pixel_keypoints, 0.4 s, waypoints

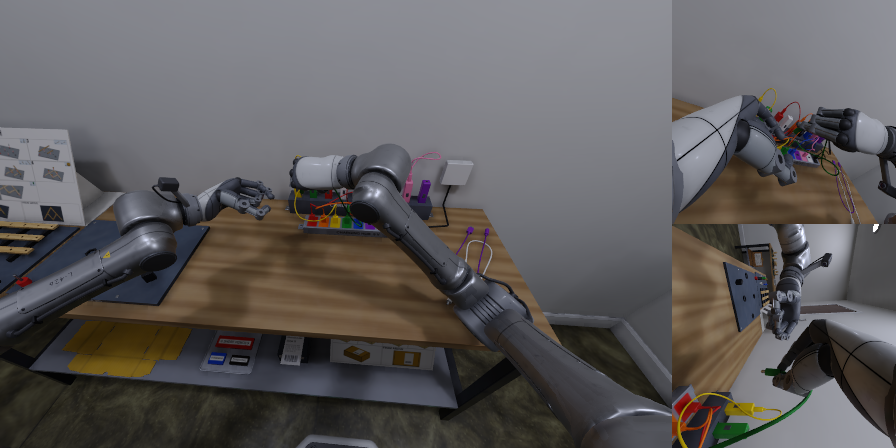R -81 -97 591, -32 -7 94, -94 -5 -33, 0, tips 16 38 135, 18 60 135, 7 49 68, -11 47 60. L -148 -48 557, 94 24 24, 1 68 -74, 14, tips 16 -29 122, 18 -72 123, 7 -47 80, -11 -43 72. Base. Head 4 42. Camera 557, 0 -74 -68

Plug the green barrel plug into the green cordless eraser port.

R474402617472418598467418605t502523492i504479491m500500501r500500500 L379446499433477495436460504t500500500i500500501m500500500r500500500 B500500500 E500500
